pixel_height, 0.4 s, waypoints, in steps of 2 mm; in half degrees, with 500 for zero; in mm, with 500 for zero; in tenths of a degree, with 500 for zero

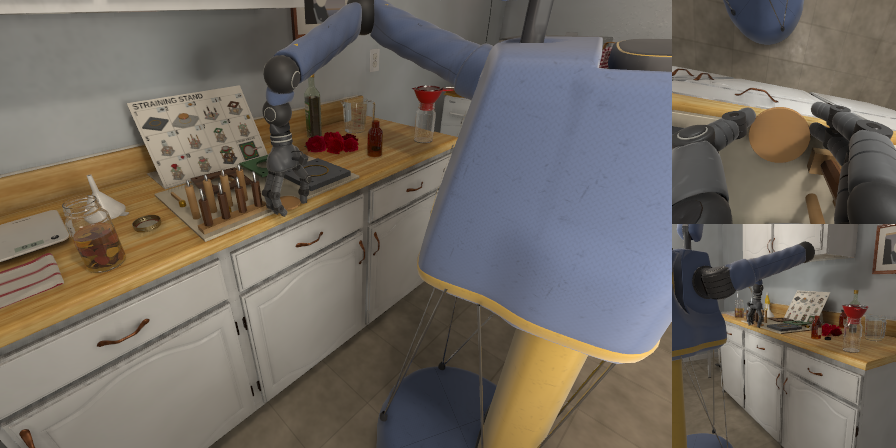R -146 489 934, 6 100 -8, -65 -2 -76, 73, tips 0 -49 177, 15 45 178, -15 47 178. Base. Camera 1426, -1 52 86, 100 2 0

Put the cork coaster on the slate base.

R290200472500500500484t500505500i500499499m500497499 B500500500
